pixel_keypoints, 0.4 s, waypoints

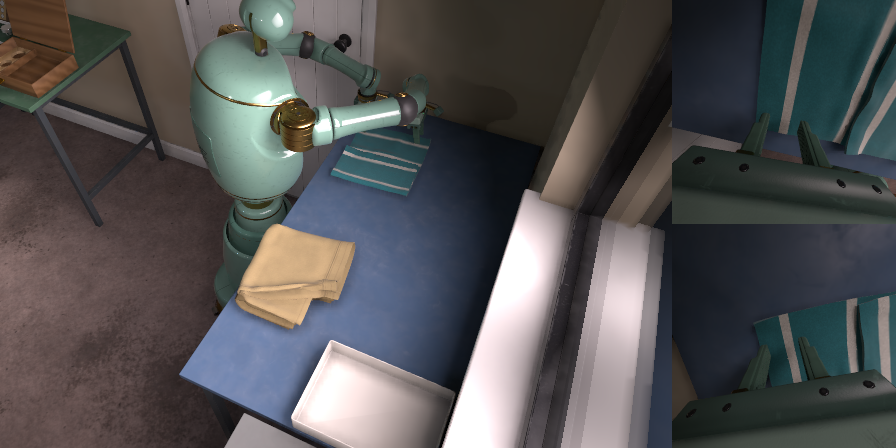R 303 -322 1938, 16 67 72, -36 72 -59, 40. L 111 -370 1979, 1 63 77, -36 72 -59, 40. Base. Camera 1338, 0 -63 -77

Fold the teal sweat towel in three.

R580327500 L530312500 B514507503
